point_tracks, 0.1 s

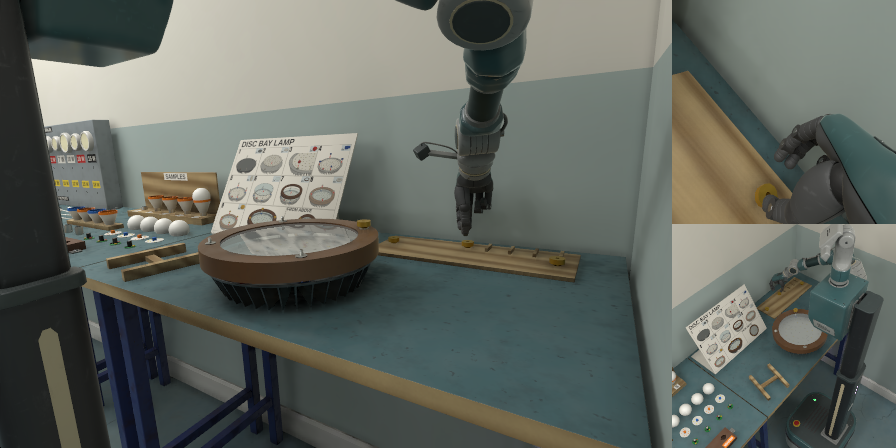R 283 5 862, 5 98 21, 28 -21 93, 36, tips 15 21 125, 23 72 125, 7 72 125, -10 41 66, -21 39 60. Base. Camera 249, -5 -98 -21
0: (464.9, 170.5, 0.837)
1: (464.1, 228.3, 0.836)
2: (463.6, 222.7, 0.889)
3: (0.015, 0.021, 0.125)
4: (0.023, 0.072, 0.125)
5: (0.007, 0.072, 0.125)
6: (-0.010, 0.041, 0.066)
7: (-0.021, 0.039, 0.060)
base: (0.000, 0.000, 0.000)

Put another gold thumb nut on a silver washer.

0: (468.4, 177.3, 0.832)
1: (467.1, 235.5, 0.831)
2: (467.1, 229.5, 0.883)
